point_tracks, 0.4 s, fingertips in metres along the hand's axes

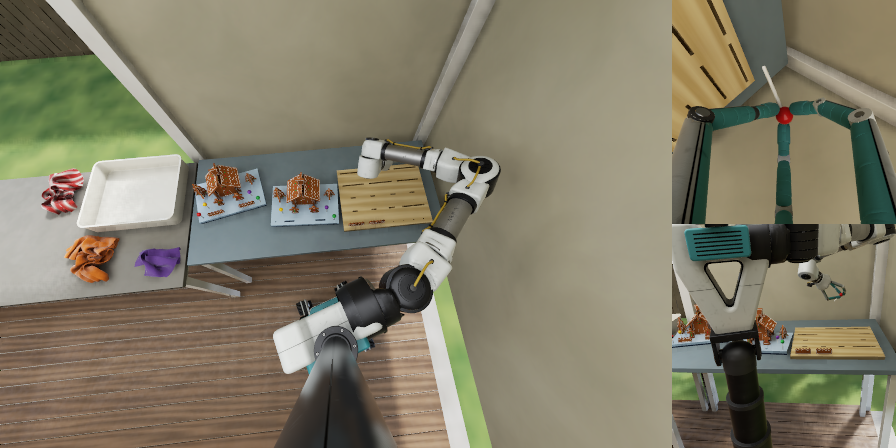R 277 -317 1135, 54 -37 76, 45 -64 -63, 15, tips 0 -12 198, 11 7 199, -14 8 199. Base. Camera 1186, 0 -36 -93
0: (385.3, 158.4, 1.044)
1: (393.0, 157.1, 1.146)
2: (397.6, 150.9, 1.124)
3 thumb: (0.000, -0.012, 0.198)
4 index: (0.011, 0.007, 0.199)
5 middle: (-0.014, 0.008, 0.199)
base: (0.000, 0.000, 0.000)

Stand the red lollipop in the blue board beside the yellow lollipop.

0: (385.2, 158.4, 1.044)
1: (393.9, 155.8, 1.141)
2: (396.6, 152.2, 1.129)
3 thumb: (0.000, -0.006, 0.196)
4 index: (0.000, 0.003, 0.195)
5 middle: (0.000, 0.001, 0.194)
base: (-0.038, 0.001, 0.209)
